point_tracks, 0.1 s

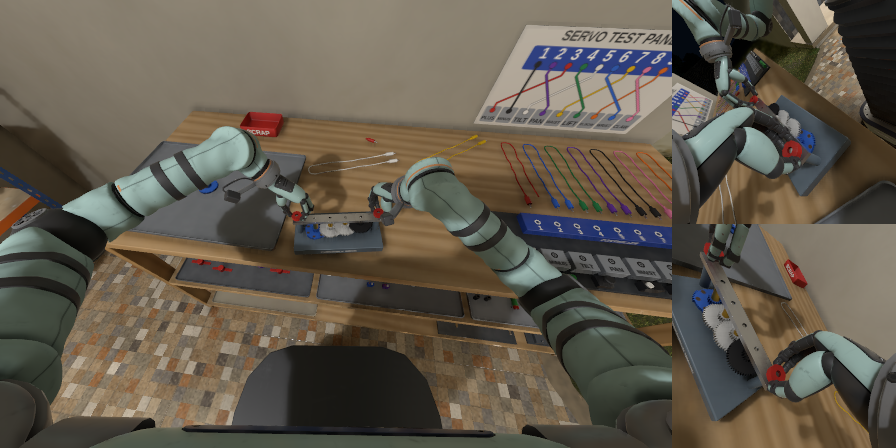R 109 -31 567, 1 57 82, -43 -74 52, 18, tips 11 23 104, 21 54 106, 5 54 105. L -99 -24 563, -1 57 82, -99 -10 5, 18, tips 12 -23 104, 20 -54 105, 5 -53 105. Base. Head 1 48. Camera 553, 0 -57 -82
0: (386.2, 175.3, 0.469)
1: (382.1, 216.1, 0.557)
2: (374.1, 205.3, 0.577)
3: (0.011, 0.023, 0.104)
4: (0.021, 0.054, 0.106)
5: (0.005, 0.054, 0.105)
10: (288.1, 178.6, 0.464)
11: (288.3, 212.8, 0.564)
12: (303.3, 214.3, 0.562)
13: (0.012, -0.023, 0.104)
14: (0.020, -0.054, 0.105)
15: (0.005, -0.053, 0.105)
base: (0.000, 0.000, 0.000)
head: (0.013, 0.837)

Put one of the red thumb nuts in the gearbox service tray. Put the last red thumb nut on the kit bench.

0: (386.4, 175.7, 0.469)
1: (381.9, 213.2, 0.563)
2: (374.1, 208.9, 0.571)
3: (0.015, 0.041, 0.099)
4: (0.018, 0.041, 0.102)
5: (0.005, 0.046, 0.101)
10: (287.9, 179.2, 0.464)
11: (291.1, 215.2, 0.561)
12: (300.2, 212.7, 0.565)
13: (0.014, -0.041, 0.098)
14: (0.019, -0.045, 0.102)
15: (0.004, -0.046, 0.101)
